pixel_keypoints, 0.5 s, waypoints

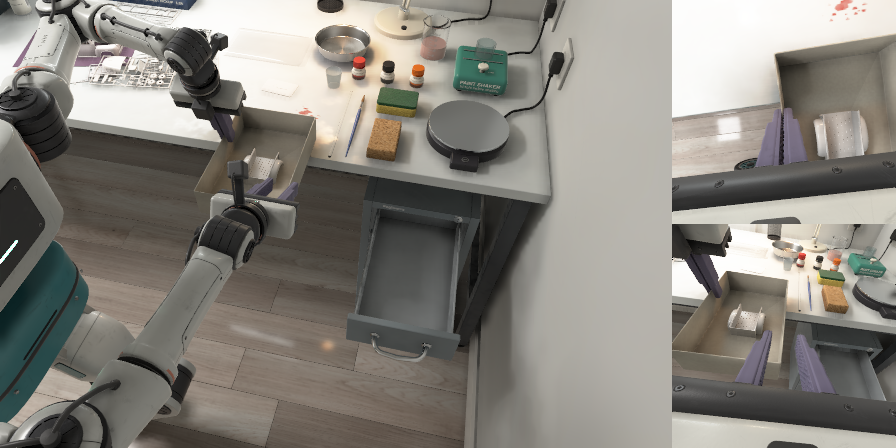R -100 -65 915, 18 -35 92, 98 18 -13, 36. L -232 -192 1081, 5 37 93, 98 17 -13, 2. Camera 1519, 1 -64 -76

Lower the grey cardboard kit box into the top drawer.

R429486553436450546461457546 L377316502398368501385365502
